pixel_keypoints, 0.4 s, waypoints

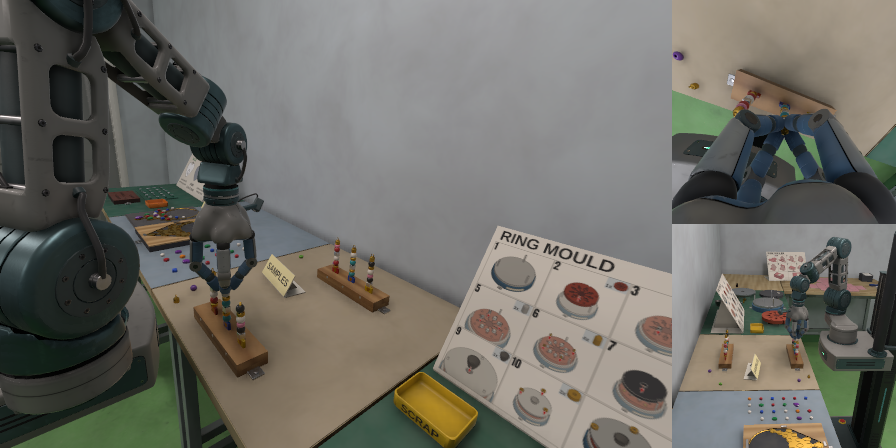R -213 111 625, -7 95 31, 31 32 -90, 8, tips 0 -12 157, 14 0 158, 0 15 157, -13 0 157. Base. Camera 442, 7 -95 -31

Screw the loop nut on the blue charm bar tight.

R387496500391580495387588505t500509495i487500493m500487493r513500493 B500500500
